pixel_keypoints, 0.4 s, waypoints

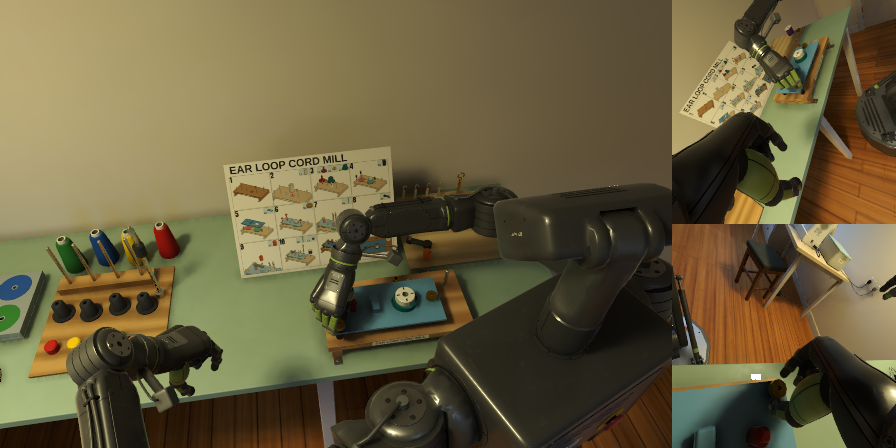R 7 215 1064, 4 71 70, -46 64 -62, 17, tips 15 24 124, 15 70 125, 6 43 74, -10 40 66, -21 39 59. L -230 262 840, 4 71 71, -61 58 -54, 25, tips 15 -19 125, 15 -74 125, 7 -44 74, -10 -41 66, -21 -39 60. Base. Camera 1770, -3 -70 -71

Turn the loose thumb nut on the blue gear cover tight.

R500597503504639502500656504t500501500i501492500m500500500r500500500l499500499 L348670500357740502375713498t500500500i500500500m500500500r500500499l499500500 B500500500
